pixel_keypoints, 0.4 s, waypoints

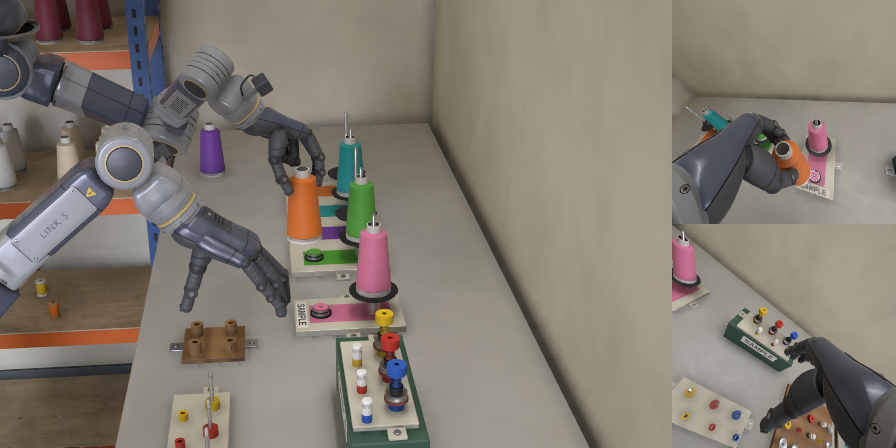R -130 98 1255, 1 91 42, 100 -4 6, 96, tips 15 -12 123, 21 106 124, 4 106 125, -13 107 122, -28 104 102. L -57 -68 1627, 24 96 14, -76 27 -59, 39, tips 15 -20 124, 23 -74 125, 6 -74 125, -10 -43 56, -22 -42 51. Base. Camera 1693, -1 -91 -41

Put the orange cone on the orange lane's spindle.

R392485500t500500500 L455265535463373538481364533t500479495i499511498m500512497r500500500l500500500 B500500500
